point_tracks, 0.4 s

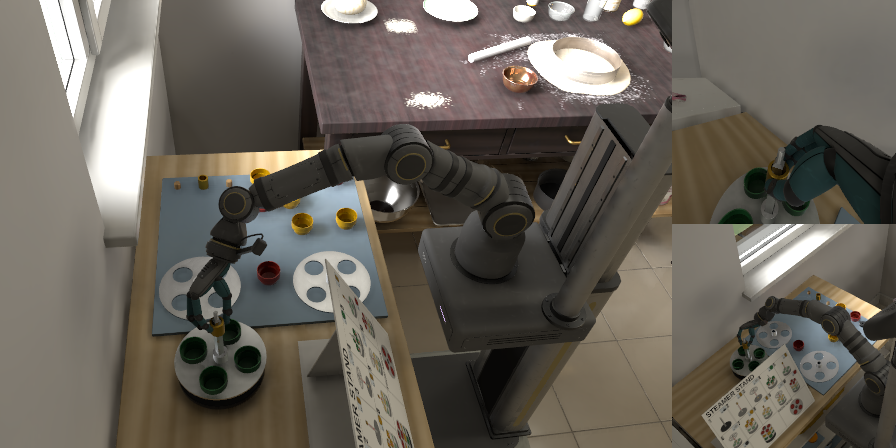R -216 178 1101, 23 93 27, -85 33 -41, 20, tips 13 23 104, 17 55 105, 4 56 105. Base. Camera 1095, 8 -69 -72
0: (196.3, 260.6, 1.069)
1: (225.9, 317.2, 1.109)
2: (205.4, 325.9, 1.093)
3: (0.013, 0.023, 0.104)
4: (0.017, 0.055, 0.105)
5: (0.004, 0.056, 0.105)
base: (0.000, 0.000, 0.000)

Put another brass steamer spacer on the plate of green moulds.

0: (199.6, 281.7, 1.112)
1: (224.4, 337.0, 1.149)
2: (211.8, 342.5, 1.139)
3: (0.014, 0.034, 0.101)
4: (0.017, 0.047, 0.103)
5: (0.004, 0.052, 0.103)
